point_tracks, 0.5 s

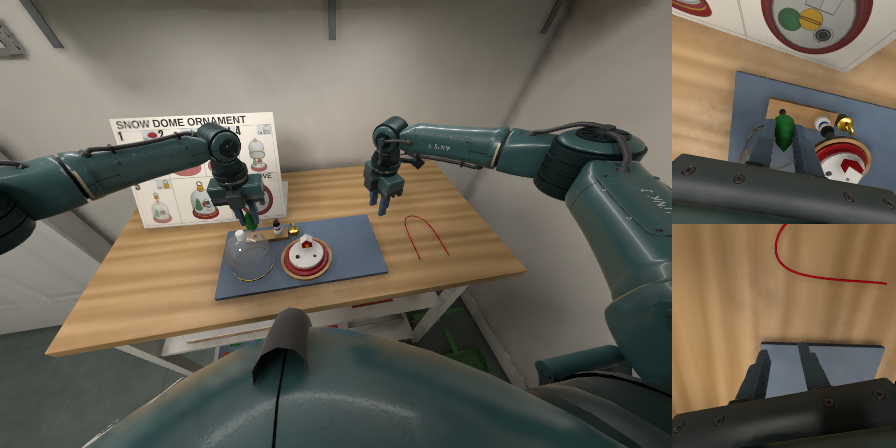R 117 -50 632, 0 67 74, 42 67 -61, 36. L -223 -12 578, 0 69 73, 98 -13 12, 22. Base. Camera 506, 0 -68 -73
0: (383.3, 169.1, 0.544)
1: (371.5, 199.3, 0.649)
2: (382.0, 211.6, 0.615)
10: (233.2, 180.1, 0.491)
11: (257.0, 217.5, 0.581)
12: (240.0, 219.6, 0.575)
base: (0.000, 0.000, 0.000)

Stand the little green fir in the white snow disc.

0: (383.4, 169.0, 0.543)
1: (371.5, 199.3, 0.649)
2: (382.1, 211.6, 0.615)
10: (252.3, 172.0, 0.430)
11: (270.8, 215.8, 0.518)
12: (261.7, 217.0, 0.515)
